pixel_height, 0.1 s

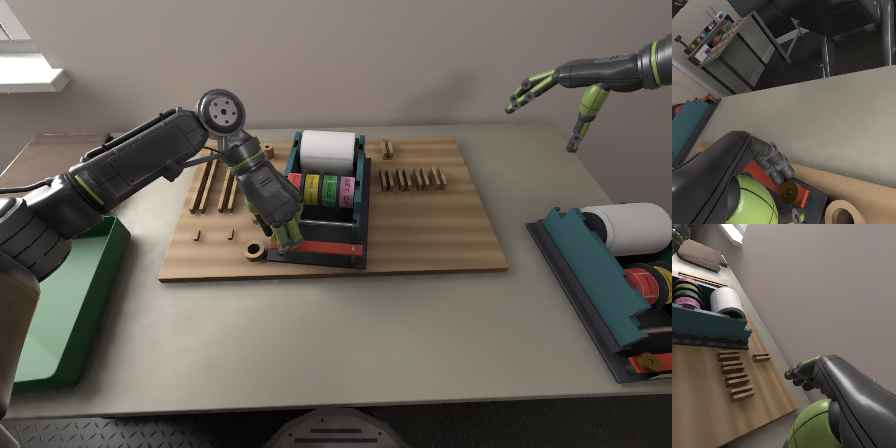R 351 325 470, -19 98 6, -68 -18 71, 96, tips 15 -12 123, 21 106 124, 4 107 126, -12 107 121, -28 104 102. L -107 469 339, 0 100 1, -73 -1 68, 29, tips 16 -25 124, 24 -69 126, 6 -69 125, -10 -41 60, -22 -40 55. Base. Head 0 52. Camera 545, 0 79 62, 100 0 0

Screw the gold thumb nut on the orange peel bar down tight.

R541124220t500500500i500500500m500500500r500499500l500501499 L275236077500461499499t499500500i500499500m500500500r500500504l500500503 B500500500
